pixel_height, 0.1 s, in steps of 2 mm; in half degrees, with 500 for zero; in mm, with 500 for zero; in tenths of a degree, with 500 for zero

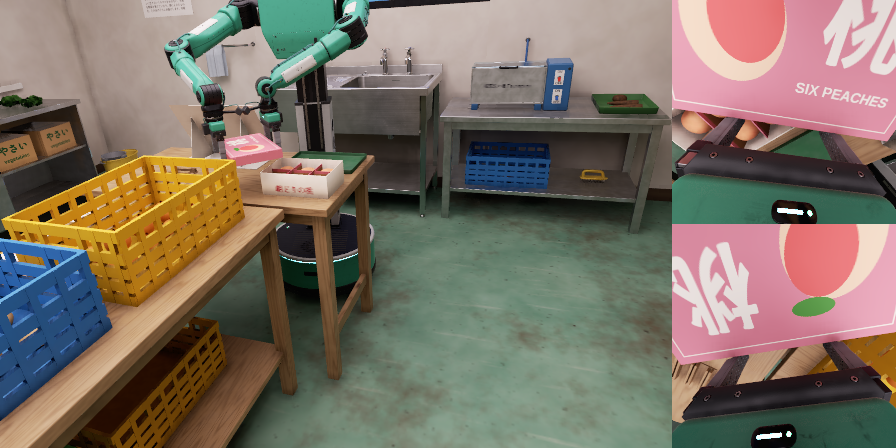R -456 476 1647, -1 100 0, 42 1 -91, 110. L -271 477 1734, 0 100 0, -42 0 91, 110. Base. Camera 1435, -3 43 90, 100 7 0

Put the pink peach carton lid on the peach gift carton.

R221152480500500499500 L271142480499500501500 B497492544
